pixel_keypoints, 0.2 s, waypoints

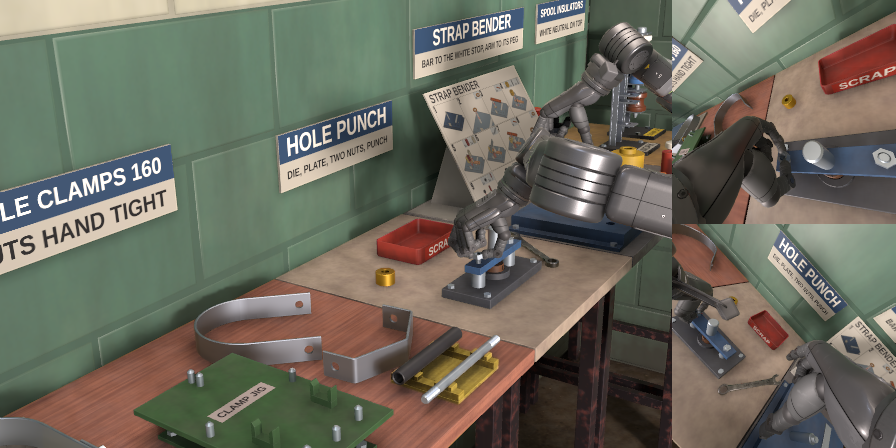R 423 -134 1560, 4 95 32, -92 -9 37, 71, tips 15 -12 123, 15 104 124, 6 44 75, -10 40 68, -21 39 61. L 247 66 1441, 4 94 33, 99 2 -17, 3, tips 18 -34 106, 20 -59 108, 6 -44 63, -10 -42 56, -22 -42 51. Base. Camera 606, -4 -94 -33

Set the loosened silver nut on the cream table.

R724299500741395502701391498t500511501i500483497m500500500r500500499l500500499 L641447497645546497635545497t501493497i500509495m500500500r500500500l500500500
